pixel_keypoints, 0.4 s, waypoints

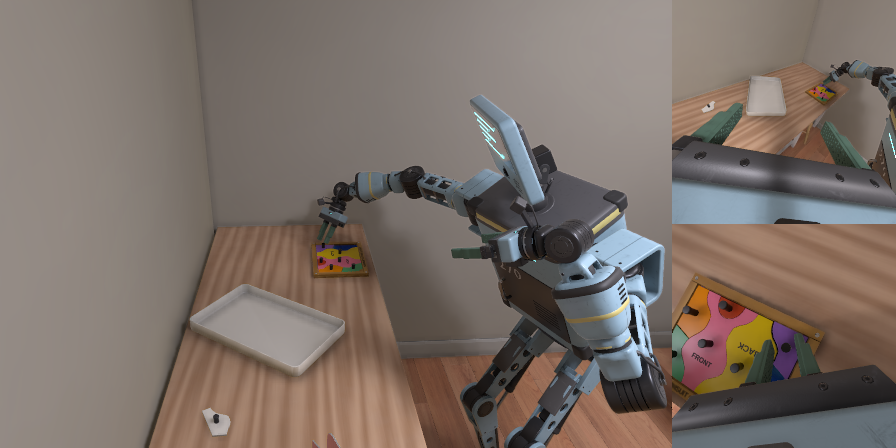R -51 60 2107, -41 91 2, -68 -31 67, 29. L 296 47 1127, -67 7 74, 71 -24 67, 110. Base. Camera 980, 1 -91 -41

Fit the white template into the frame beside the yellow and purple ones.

R498455486491499486483493486 L686527500
